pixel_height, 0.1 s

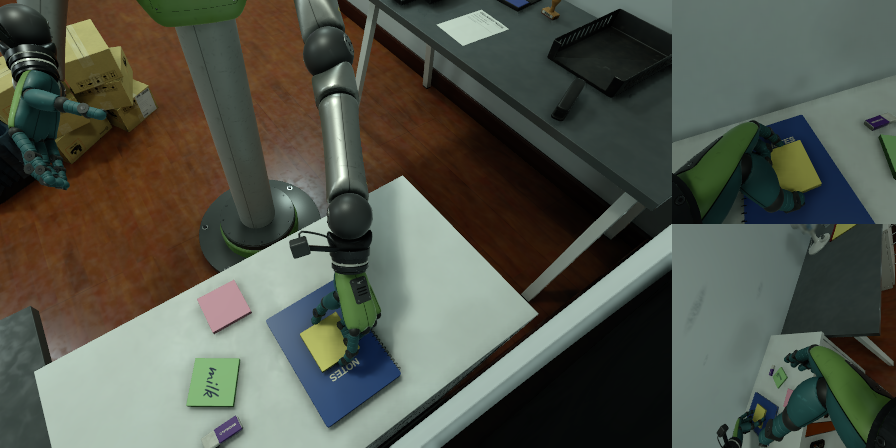R -380 425 419, 84 21 -50, -54 40 -74, 96, tips 15 -12 123, 21 106 124, 4 106 125, -13 107 122, -28 104 102. L -5 686 218, -39 88 -26, -55 0 84, 49, tips 15 -3 124, 15 -88 125, 6 -45 62, -10 -43 56, -22 -42 51. Camera 714, 1 83 56, 100 -1 0

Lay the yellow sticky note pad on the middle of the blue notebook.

R073145289 L330340025500500500485t501480499i501519499m500501500r500500500l501501501
